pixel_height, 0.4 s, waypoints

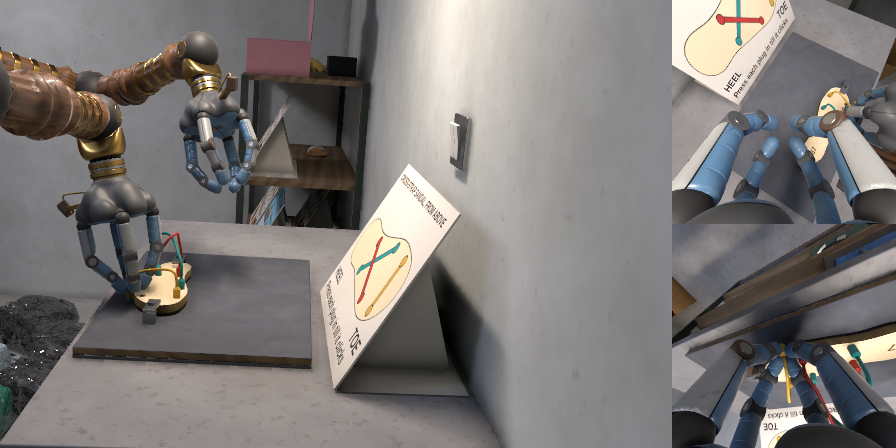R -321 412 1210, 26 96 -14, 89 -18 41, 12, tips 0 -17 180, 15 -1 180, -1 14 180, -12 0 180. L -185 256 1373, 31 81 -50, -29 -42 -86, 29, tips 0 24 179, 25 0 179, 0 -24 179, -24 0 179. Camera 468, 2 23 97, 100 -7 0

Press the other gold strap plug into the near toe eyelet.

R131282051499500501488t500501499i499501499m501489501r508500500 L227179212500500500501t500500500i500500500m500500500r500500500
